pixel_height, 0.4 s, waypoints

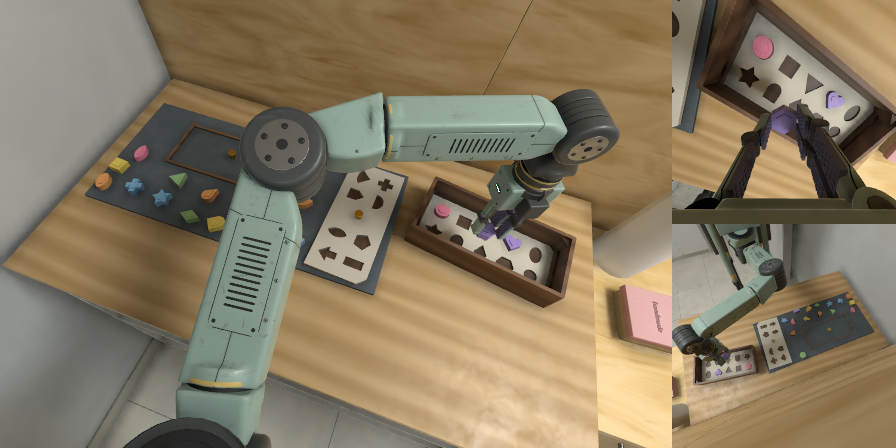R 316 545 316, 0 100 0, 100 0 10, 31. Base. Camera 660, 5 87 49, 100 -5 0

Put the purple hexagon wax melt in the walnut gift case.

R524246097500508499469
